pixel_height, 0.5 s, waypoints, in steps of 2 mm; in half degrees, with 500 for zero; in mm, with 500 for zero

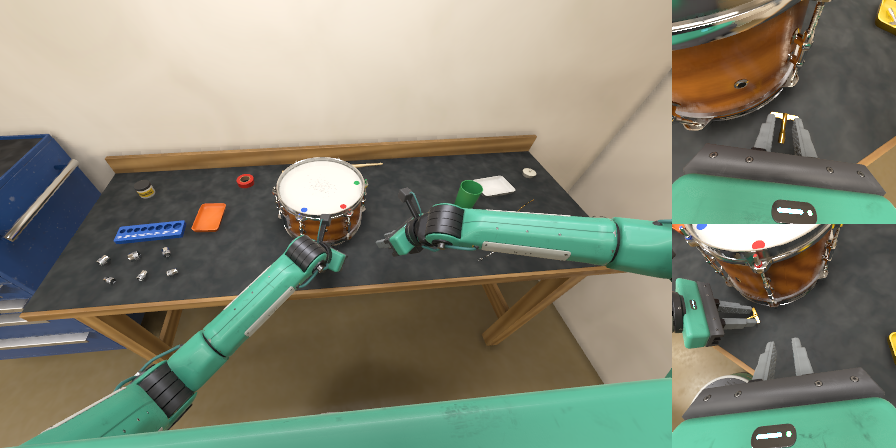R 131 595 460, -43 79 43, 71 0 70, 24. L 0 683 476, 33 77 55, 86 -1 -50, 26. Camera 1499, 0 75 66, 100 0 0

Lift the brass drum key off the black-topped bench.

R384239452 L336253408500500500474
